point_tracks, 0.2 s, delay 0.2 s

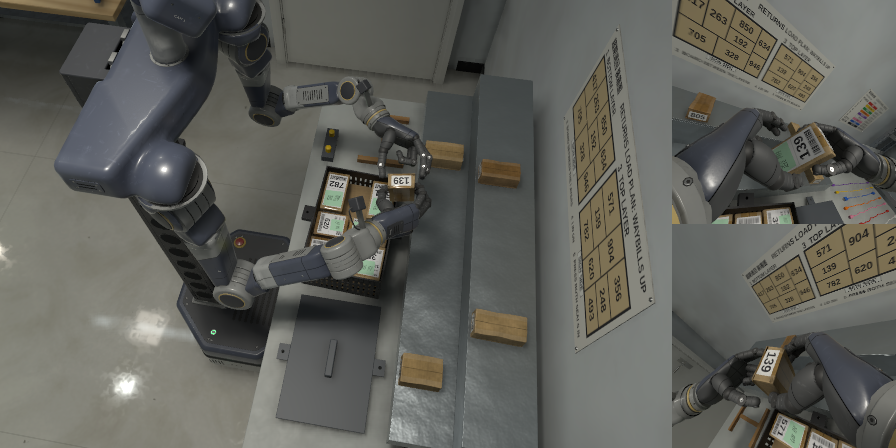R 144 -75 1146, 10 -63 77, 99 3 -10, 55, tips 14 12 124, 23 81 125, 7 82 125, -10 43 56, -22 41 51. L 149 -116 1179, -4 98 -20, -99 -1 13, 73, tips 15 -3 125, 24 -91 126, 6 -91 125, -10 -40 66, -21 -39 59. Base. Camera 1312, 0 -47 -88
0: (400.7, 223.5, 1.054)
1: (383.5, 188.5, 1.150)
2: (417.9, 189.3, 1.143)
3: (0.014, 0.012, 0.124)
4: (0.023, 0.081, 0.125)
5: (0.007, 0.082, 0.125)
6: (-0.010, 0.043, 0.056)
7: (-0.022, 0.041, 0.051)
10: (402.1, 121.2, 1.202)
11: (380.7, 171.5, 1.185)
12: (422.5, 171.4, 1.172)
13: (0.015, -0.003, 0.125)
14: (0.024, -0.091, 0.126)
15: (0.006, -0.091, 0.125)
16: (-0.010, -0.040, 0.066)
17: (-0.021, -0.039, 0.059)
base: (0.000, 0.000, 0.000)

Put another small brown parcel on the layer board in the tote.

0: (400.6, 224.1, 1.053)
1: (386.9, 188.9, 1.148)
2: (414.4, 189.6, 1.143)
3: (0.016, 0.025, 0.123)
4: (0.023, 0.076, 0.125)
5: (0.007, 0.076, 0.124)
6: (-0.011, 0.043, 0.056)
7: (-0.021, 0.041, 0.051)
10: (401.3, 128.8, 1.198)
11: (386.1, 179.5, 1.179)
12: (416.0, 179.3, 1.170)
13: (0.015, -0.017, 0.125)
14: (0.024, -0.081, 0.126)
15: (0.006, -0.079, 0.126)
